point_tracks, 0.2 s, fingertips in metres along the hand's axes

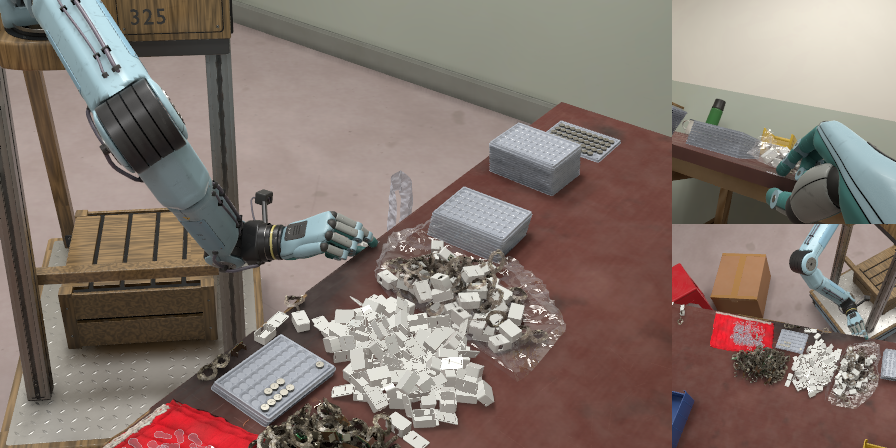R 49 37 1559, 89 36 27, 43 -50 -75, 6, tips 15 32 125, 16 62 125, 6 43 75, -10 40 66, -21 39 59. Camera 901, 1 -83 -56
0: (299.8, 219.6, 1.527)
1: (360.8, 248.9, 1.569)
2: (367.8, 241.4, 1.549)
3 thumb: (0.015, 0.032, 0.125)
4 index: (0.016, 0.062, 0.125)
5 middle: (0.006, 0.043, 0.075)
6 ring: (-0.010, 0.040, 0.066)
7 little: (-0.021, 0.039, 0.059)

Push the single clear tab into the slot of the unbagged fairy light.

0: (298.4, 219.5, 1.528)
1: (359.5, 248.7, 1.570)
2: (366.4, 241.1, 1.551)
3 thumb: (0.015, 0.031, 0.124)
4 index: (0.015, 0.061, 0.125)
